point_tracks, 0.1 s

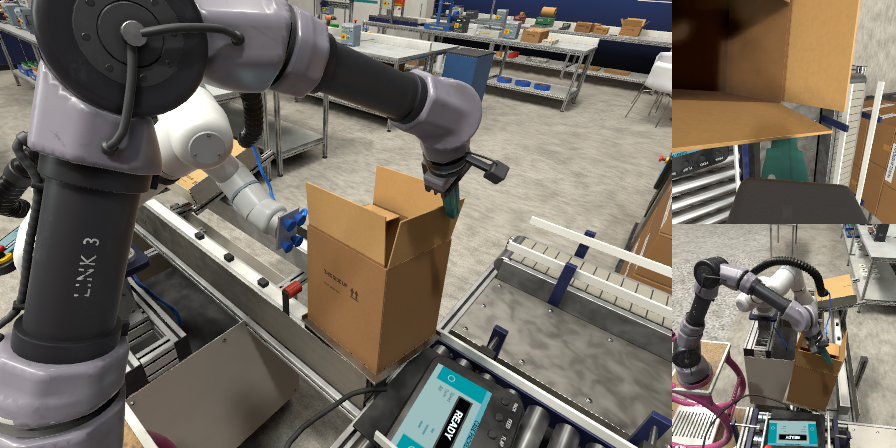R 220 -25 719, 30 52 80, 64 -73 24, 0. Camera 1634, 4 -83 -55
0: (446.9, 169.1, 0.623)
1: (448.5, 213.4, 0.716)
2: (454.5, 205.7, 0.721)

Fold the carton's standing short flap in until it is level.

0: (430.8, 163.4, 0.645)
1: (434.3, 207.2, 0.738)
2: (440.3, 199.8, 0.743)
